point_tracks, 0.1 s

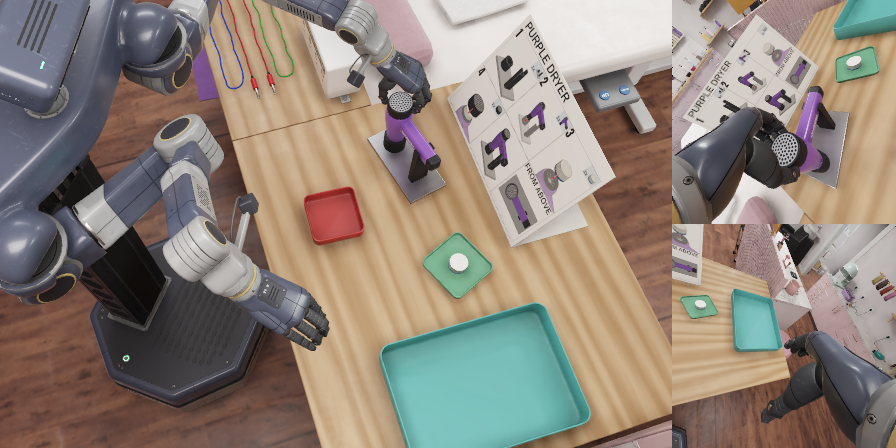R -77 141 1096, -1 41 91, 94 32 -13, 96, tips 15 -12 123, 21 106 124, 4 106 125, -13 107 122, -28 104 102. L 142 -264 1506, -1 41 91, -96 -26 10, 52, tips 15 -13 124, 21 -80 125, 4 -79 125, -12 -73 122, -27 -75 109. Base. Camera 1450, 1 -41 -91
0: (282.9, 287.0, 0.987)
1: (253.4, 299.2, 1.104)
2: (321.1, 323.6, 1.089)
3: (0.015, -0.012, 0.123)
4: (0.021, 0.106, 0.124)
5: (0.004, 0.106, 0.125)
6: (-0.013, 0.107, 0.122)
7: (-0.028, 0.104, 0.102)
10: (405.7, 69.1, 1.396)
11: (384.1, 98.7, 1.509)
12: (415.8, 106.6, 1.502)
13: (0.015, -0.013, 0.124)
14: (0.021, -0.080, 0.125)
15: (0.004, -0.079, 0.125)
16: (-0.012, -0.073, 0.122)
17: (-0.027, -0.075, 0.109)
base: (0.000, 0.000, 0.000)

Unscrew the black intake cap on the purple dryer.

0: (282.7, 287.0, 0.986)
1: (253.4, 299.2, 1.103)
2: (321.1, 323.5, 1.089)
10: (406.5, 69.3, 1.396)
11: (387.3, 103.4, 1.504)
12: (412.9, 102.1, 1.507)
13: (0.016, -0.027, 0.123)
14: (0.021, -0.072, 0.125)
15: (0.004, -0.074, 0.124)
